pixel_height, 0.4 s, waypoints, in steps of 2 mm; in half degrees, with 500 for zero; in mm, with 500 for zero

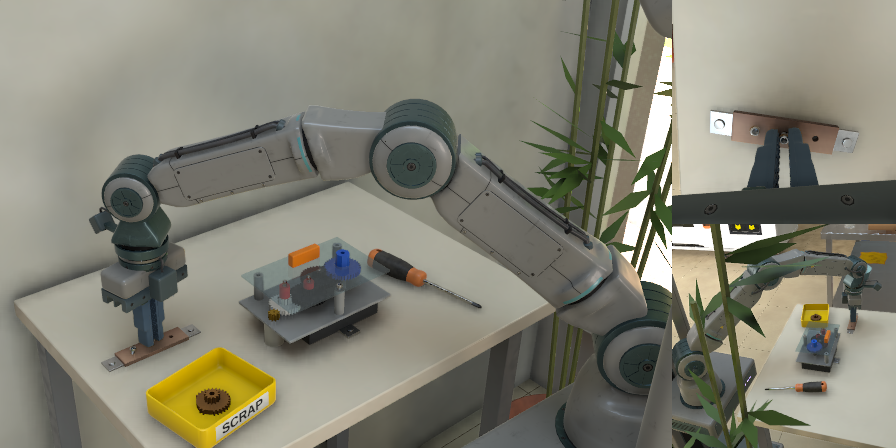R -237 742 1000, 0 100 0, 59 0 81, 8. Camera 1617, 1 49 87, 100 -2 0

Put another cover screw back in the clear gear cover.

R160299463500483500492
